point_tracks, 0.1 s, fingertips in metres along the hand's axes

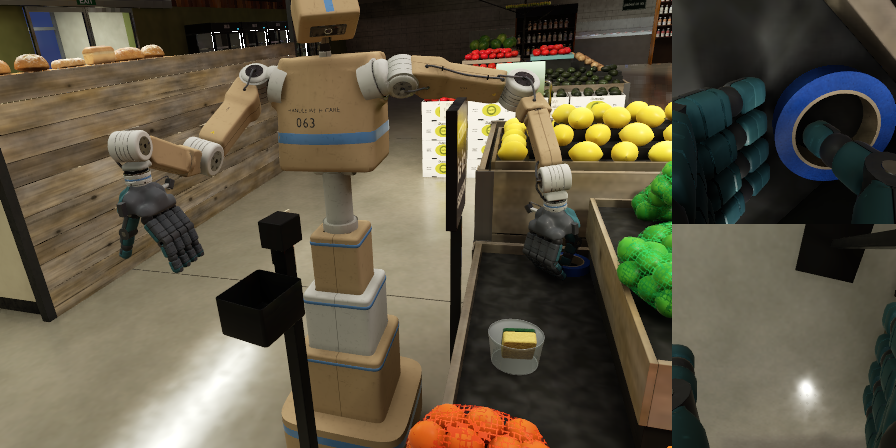R -445 70 1208, 8 93 37, 94 5 -34, 156, tips 0 -96 181, 43 93 184, 14 93 184, -14 93 184, -43 93 184. L 643 114 1423, 21 89 40, 90 -33 27, 31, tips 0 31 180, 43 -26 183, 14 -26 183, -14 -26 183, -43 -26 183. Camera 706, -8 -93 -36
0: (144.0, 205.6, 1.164)
1: (126.4, 248.8, 1.237)
2: (184.7, 254.0, 1.178)
3 thumb: (0.000, -0.096, 0.181)
4 index: (0.043, 0.093, 0.184)
5 middle: (0.014, 0.093, 0.184)
6 ring: (-0.014, 0.093, 0.184)
7 little: (-0.043, 0.093, 0.184)
10: (554.9, 225.5, 1.374)
11: (562.8, 259.1, 1.430)
12: (549.1, 265.3, 1.416)
13 thumb: (0.000, 0.031, 0.180)
14 index: (0.043, -0.026, 0.183)
15 middle: (0.014, -0.026, 0.183)
16 ring: (-0.014, -0.026, 0.183)
17 little: (-0.043, -0.026, 0.183)

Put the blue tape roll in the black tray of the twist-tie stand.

0: (144.2, 205.5, 1.163)
1: (126.6, 248.7, 1.237)
2: (184.9, 253.9, 1.178)
10: (554.8, 226.3, 1.376)
11: (562.4, 260.1, 1.431)
12: (550.0, 265.8, 1.418)
13 thumb: (0.000, 0.027, 0.180)
14 index: (0.043, -0.023, 0.183)
15 middle: (0.014, -0.023, 0.183)
16 ring: (-0.014, -0.023, 0.183)
17 little: (-0.043, -0.023, 0.183)
